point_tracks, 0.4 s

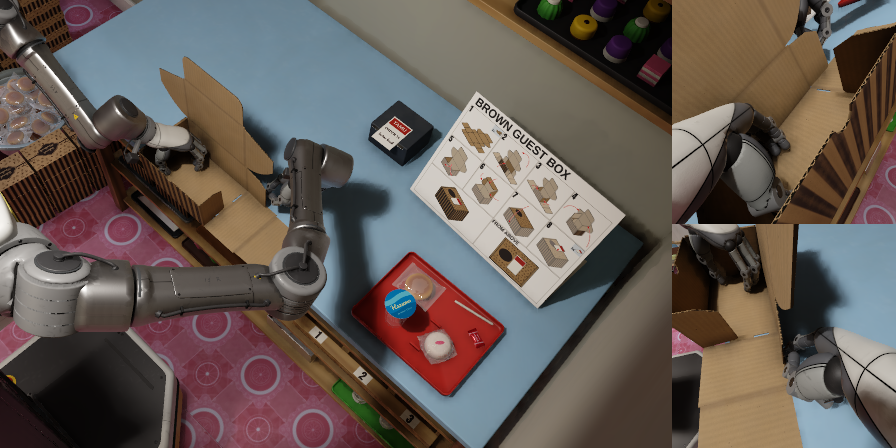R -142 -22 1598, -42 80 42, -31 -57 76, 0, tips 27 86 101, 31 119 131, 6 43 71, -11 41 64. L -377 -137 1665, -5 54 84, -94 27 -23, 55, tips 13 -16 134, 25 -86 135, 6 -87 135, -11 -86 131. Base. Camera 2213, 8 -50 -86
0: (294.9, 171.0, 1.547)
1: (275.7, 216.0, 1.590)
2: (273.6, 211.2, 1.605)
3: (0.027, 0.086, 0.101)
4: (0.031, 0.119, 0.131)
5: (0.006, 0.043, 0.071)
6: (-0.011, 0.041, 0.064)
10: (173.7, 135.0, 1.564)
11: (165.8, 170.8, 1.656)
12: (196.0, 163.2, 1.673)
13: (0.013, -0.016, 0.134)
14: (0.025, -0.086, 0.135)
15: (0.006, -0.087, 0.135)
16: (-0.011, -0.086, 0.131)
base: (0.000, 0.000, 0.000)

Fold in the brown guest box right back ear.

0: (281.5, 187.1, 1.520)
1: (259.9, 226.4, 1.581)
2: (259.8, 220.6, 1.596)
3: (0.027, 0.086, 0.103)
4: (0.031, 0.120, 0.130)
5: (0.006, 0.043, 0.069)
10: (173.5, 136.8, 1.570)
11: (166.5, 172.2, 1.662)
12: (195.5, 164.8, 1.678)
13: (0.013, -0.017, 0.134)
15: (0.007, -0.086, 0.136)
